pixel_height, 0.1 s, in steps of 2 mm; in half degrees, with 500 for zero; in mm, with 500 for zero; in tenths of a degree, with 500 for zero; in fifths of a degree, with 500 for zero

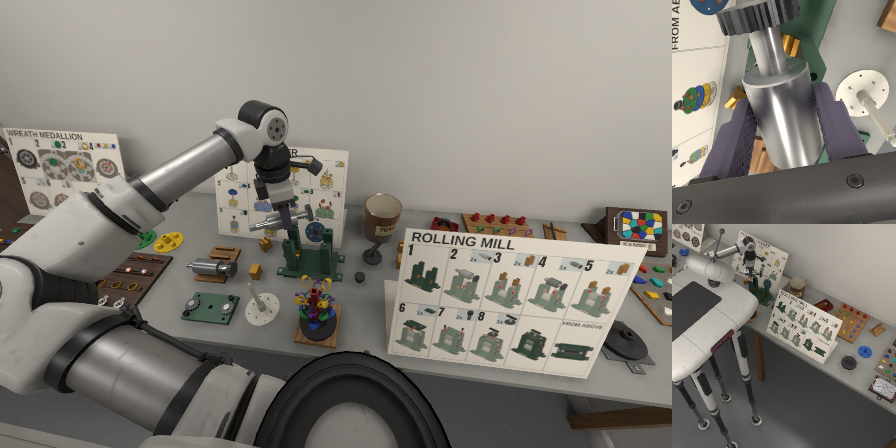R -125 380 393, 0 100 0, 37 0 -93, 43. Base. Head 9 46. Camera 1458, 0 72 70, 100 0 0

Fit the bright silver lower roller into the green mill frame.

R290216541500518500490 B500500500 E499500
